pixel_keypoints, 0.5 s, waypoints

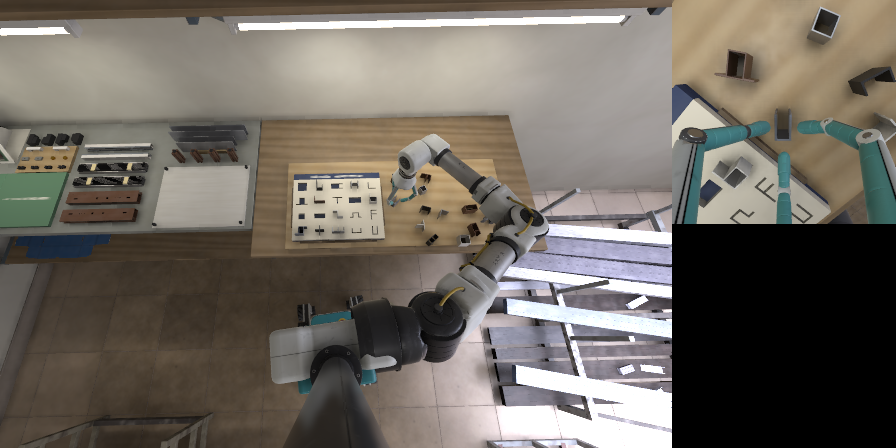R 243 -104 1180, 1 36 93, 25 90 -35, 37, tips 0 -25 200, 21 13 200, -22 13 200. Base. Camera 1975, 0 -36 -93

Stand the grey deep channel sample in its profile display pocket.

R563443522555457518559472522t500500500i500500500m500500500 B500500500
